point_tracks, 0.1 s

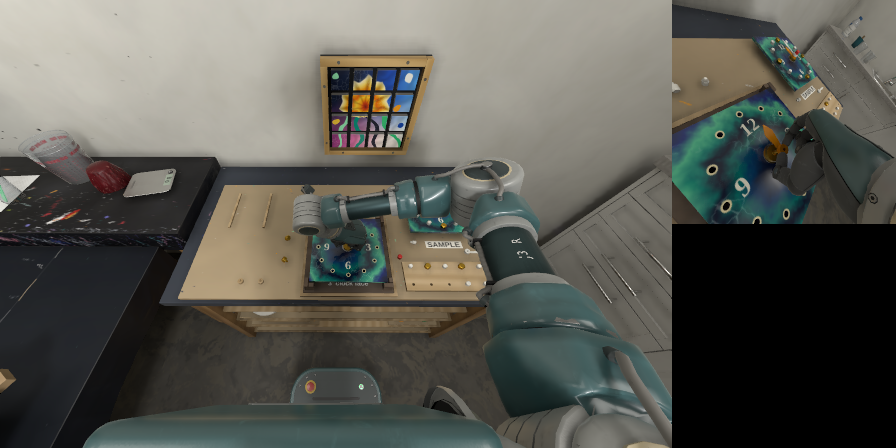R 37 59 663, 0 59 81, 95 -25 19, 4, tips 18 33 106, 19 59 108, 7 45 63, -10 43 56, -22 42 51. Base. Head 0 54. Camera 1455, 0 -59 -81
0: (349.9, 218.2, 0.566)
1: (343.8, 243.9, 0.661)
2: (351.4, 241.7, 0.665)
3: (0.018, 0.033, 0.106)
4: (0.019, 0.059, 0.108)
5: (0.007, 0.045, 0.063)
6: (-0.010, 0.043, 0.056)
7: (-0.022, 0.042, 0.051)
base: (0.000, 0.000, 0.000)
head: (-0.001, 0.941)

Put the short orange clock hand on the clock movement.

0: (349.8, 218.8, 0.568)
1: (344.4, 244.2, 0.663)
2: (350.7, 242.3, 0.667)
3: (0.018, 0.039, 0.103)
4: (0.020, 0.050, 0.103)
6: (-0.011, 0.042, 0.056)
